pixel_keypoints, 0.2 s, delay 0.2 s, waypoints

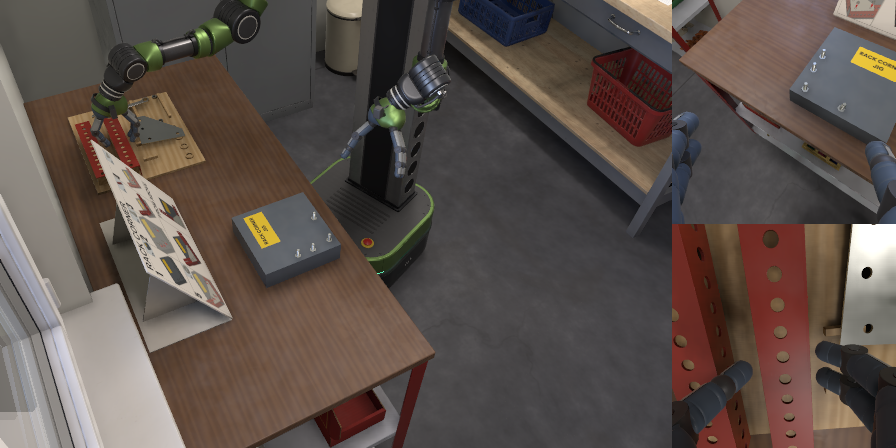R -596 -235 1745, -4 66 75, 88 -33 34, 50, tips 0 -34 146, 12 33 147, -12 33 147. L 86 -147 1504, -29 94 17, -85 -34 40, 126, tips 0 75 145, 12 -74 147, -12 -74 147. Base. Camera 1229, 4 -67 -74

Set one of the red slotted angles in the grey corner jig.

R274319501270377500298366501t500500500i500500500m500500500 L551333500 B500500500
